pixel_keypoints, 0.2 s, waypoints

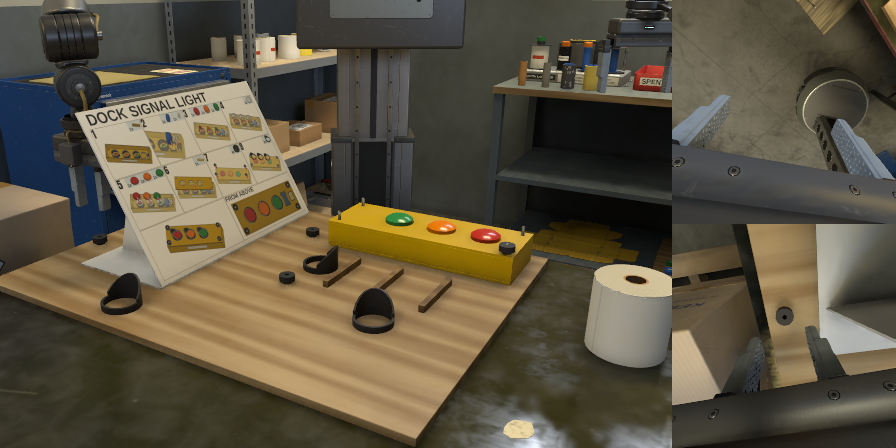R -441 -41 1167, 0 94 34, 90 15 -42, 46. L 557 -258 1204, 0 94 35, -100 0 -1, 110. Base. Camera 458, 0 -94 -34

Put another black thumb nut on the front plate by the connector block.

R250368502247461503273468503 L806193500 B500500500
